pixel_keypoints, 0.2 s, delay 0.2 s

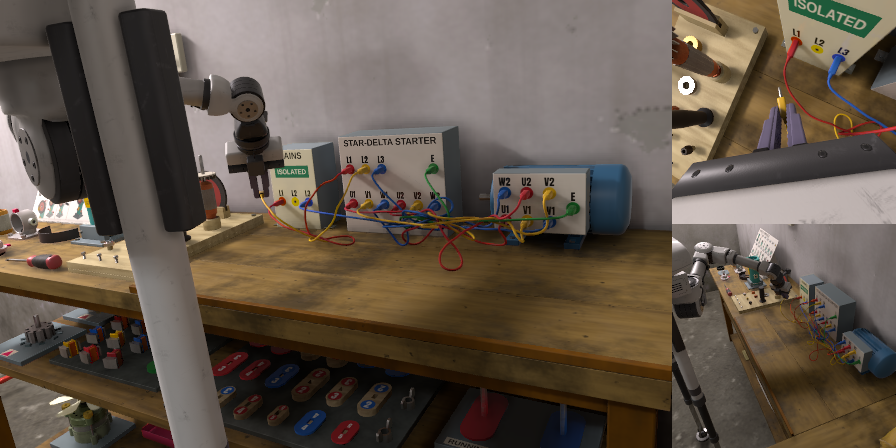R -159 -70 1177, 3 71 70, 99 -12 8, 10. Base. Camera 343, -11 -96 -26

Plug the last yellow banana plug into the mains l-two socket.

R416395549432457546441458538 B500500500
